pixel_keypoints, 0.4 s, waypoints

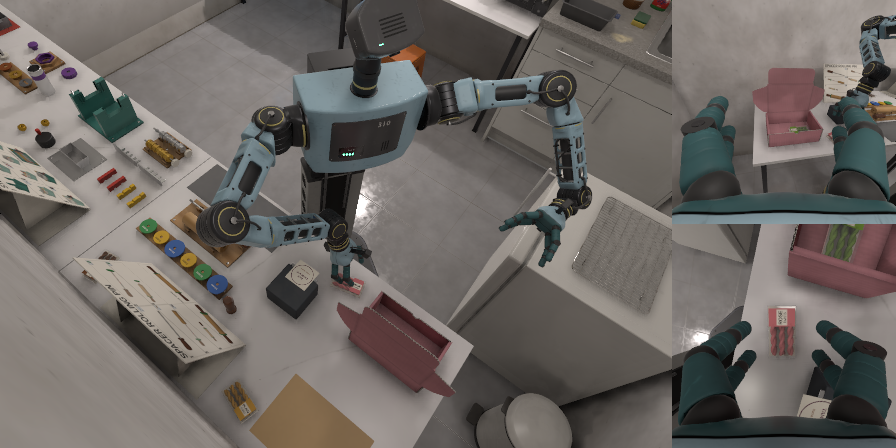R 44 140 1266, 25 62 74, -38 77 -52, 67, tips 19 -41 131, 19 41 131, -19 41 131, -19 -41 131. L 499 47 1098, -76 56 -33, -64 -69 33, 112, tips 19 66 131, 19 -66 131, -19 -66 131, -19 66 131. Base. Camera 1253, 7 -54 -84

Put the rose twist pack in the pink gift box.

R506543529521557528510595525t500495500i500505500m500505500r500495500 L714488500668499500708552500 B500499500
